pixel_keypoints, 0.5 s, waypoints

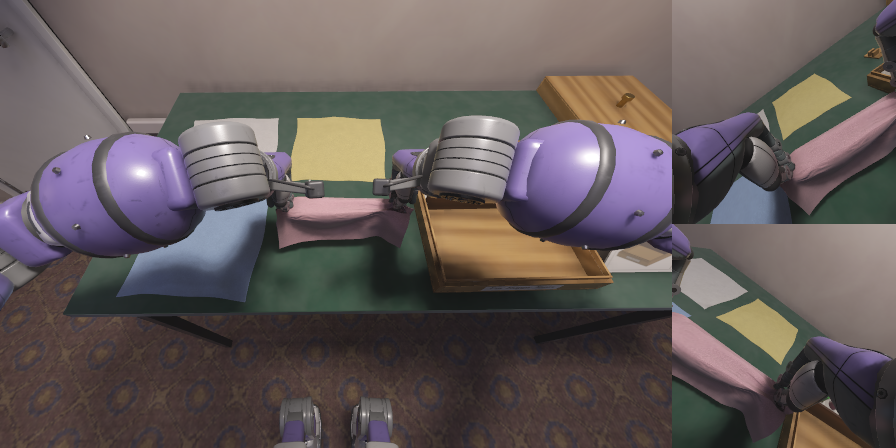R 112 -43 470, 0 53 85, -3 -85 53, 0, tips 16 40 124, 22 51 126, 3 46 125, -12 47 121. L -91 -38 467, 0 53 85, 3 85 -53, 0, tips 15 -40 123, 22 -46 124, 2 -47 125, -12 -47 122. Base. Head 0 58. Camera 1295, 0 -53 -85

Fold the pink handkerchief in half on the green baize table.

R587338375568443398565426408t503527488i496480491m502492495r500500500 L426344373443446401445432403t503476489i497514493m502508496r500500500
